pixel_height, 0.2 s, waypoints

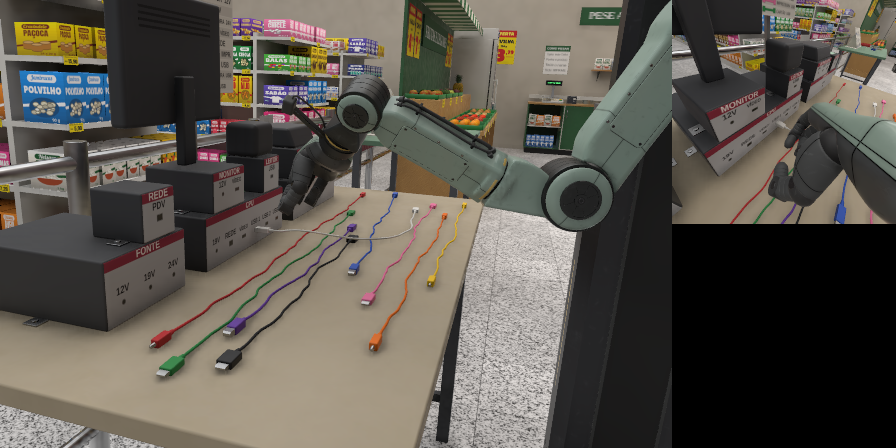R -87 232 961, -46 88 -5, -5 3 100, 15, tips 23 32 129, 23 81 130, 7 53 90, -13 48 80. Base. Camera 341, 1 25 97, 100 -4 0

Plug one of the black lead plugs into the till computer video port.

R279214112500481500499t500500500i500500500m500501500r500500500 B500500500
